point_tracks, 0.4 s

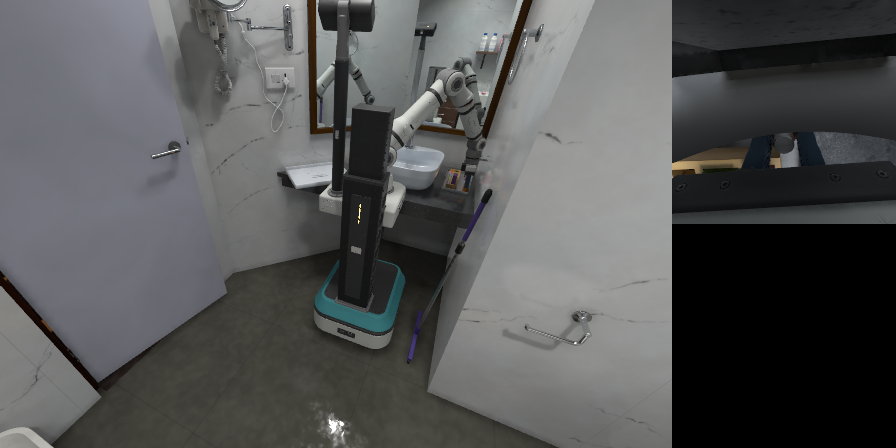R 710 -215 1521, 3 84 54, -40 50 -77, 25. Base. Camera 1434, 3 -83 -56
0: (470.7, 162.1, 1.456)
1: (465.8, 181.7, 1.538)
2: (465.5, 185.0, 1.503)
base: (0.000, 0.000, 0.000)

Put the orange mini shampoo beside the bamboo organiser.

0: (472.4, 155.7, 1.440)
1: (467.4, 176.1, 1.520)
2: (467.2, 178.8, 1.490)
